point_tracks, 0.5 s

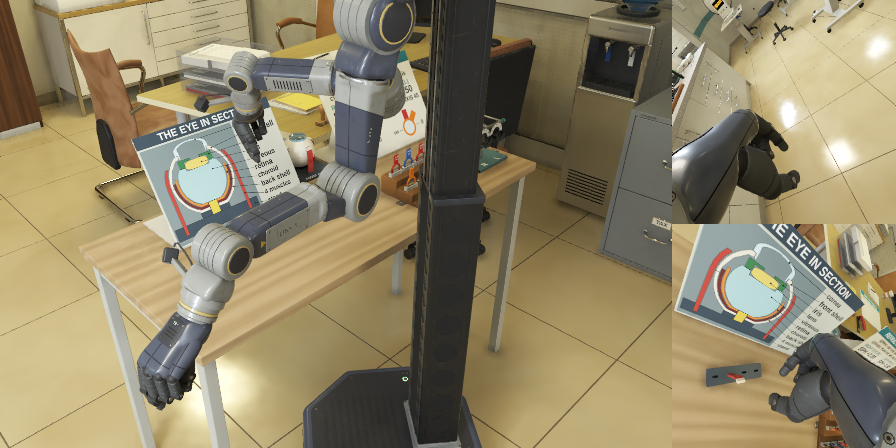R -196 -164 1500, 27 88 40, -37 -28 88, 14, tips 15 26 125, 15 67 125, 6 44 74, -10 41 66, -21 39 60. L -246 255 946, 2 85 53, 68 -40 61, 17, tips 15 -24 125, 15 -69 126, 7 -44 74, -10 -40 66, -21 -39 59. Base. Camera 891, -2 -85 -52
0: (236.2, 106.7, 1.452)
1: (254.9, 155.7, 1.485)
2: (251.2, 153.1, 1.515)
3: (0.015, 0.026, 0.125)
4: (0.015, 0.067, 0.125)
5: (0.006, 0.044, 0.074)
6: (-0.010, 0.041, 0.066)
7: (-0.021, 0.039, 0.060)
10: (158.2, 331.7, 0.883)
11: (182.3, 385.1, 0.958)
12: (161.4, 399.0, 0.935)
13: (0.015, -0.024, 0.125)
14: (0.015, -0.069, 0.126)
15: (0.007, -0.044, 0.074)
16: (-0.010, -0.040, 0.066)
17: (-0.021, -0.039, 0.059)
base: (0.000, 0.000, 0.000)

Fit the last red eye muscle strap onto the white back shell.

0: (236.4, 125.1, 1.479)
1: (253.9, 173.5, 1.508)
2: (255.2, 169.1, 1.540)
3: (0.015, 0.027, 0.125)
4: (0.015, 0.068, 0.126)
7: (-0.021, 0.040, 0.060)
10: (158.2, 331.6, 0.883)
11: (182.2, 385.0, 0.958)
12: (161.4, 398.9, 0.935)
13: (0.015, -0.023, 0.125)
15: (0.007, -0.043, 0.073)
17: (-0.022, -0.040, 0.058)
